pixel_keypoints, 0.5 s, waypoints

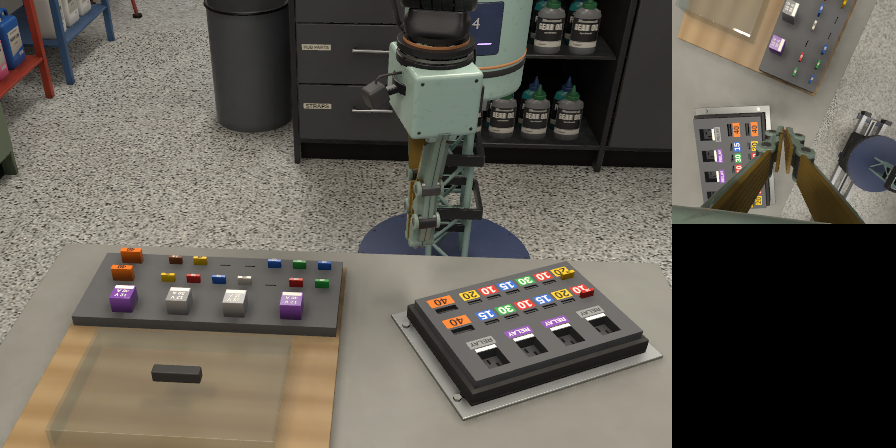R 113 5 991, -1 84 55, -19 -54 82, 4. Base. Camera 659, 0 -84 -55

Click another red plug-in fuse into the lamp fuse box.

R701407489692531492684520487 B500500500
